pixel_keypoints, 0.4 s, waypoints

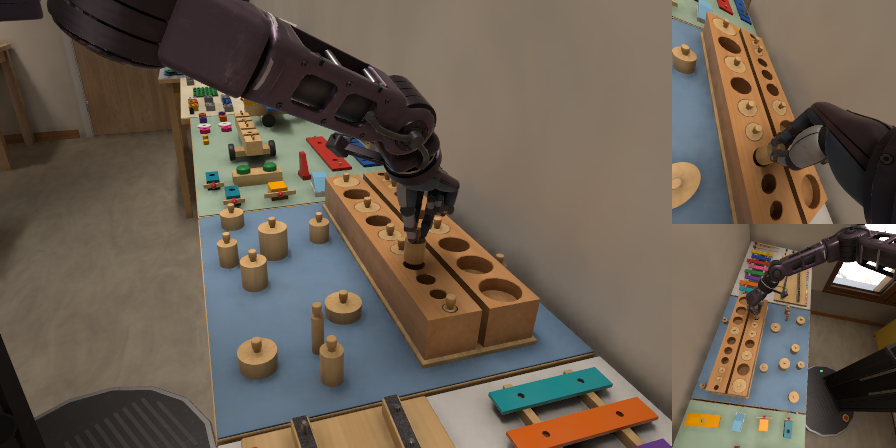R 107 8 654, 1 89 45, 56 -38 74, 5, tips 12 28 105, 20 44 106, 5 47 106, -8 35 49, -18 34 45. Base. Camera 423, -1 -89 -45

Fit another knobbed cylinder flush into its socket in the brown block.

R584390508575522510582513504t503508498i499499499m500497498r500500500l500500500 B500500500
